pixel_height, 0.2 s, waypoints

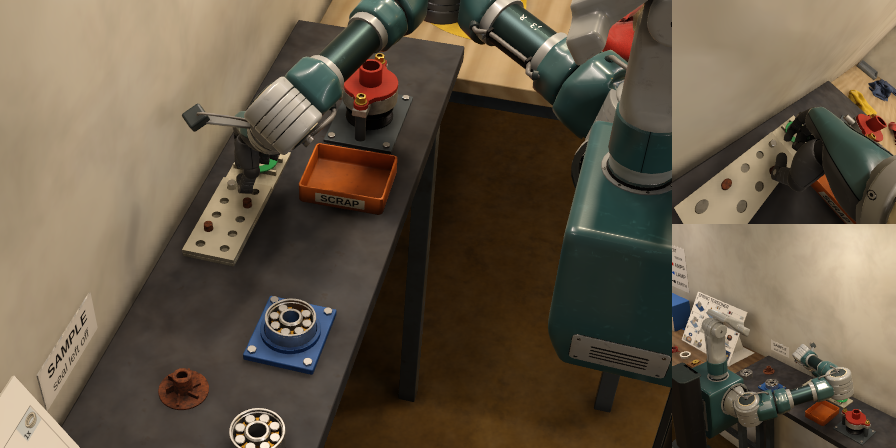R -124 983 1185, -19 98 3, -14 -5 99, 10, tips 18 29 106, 18 65 107, 6 44 74, -10 40 66, -22 39 60. Camera 1025, 0 67 74, 100 -1 0

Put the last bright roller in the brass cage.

R238171038500506500501t500500500i500500500m500500500r500501499l500500500
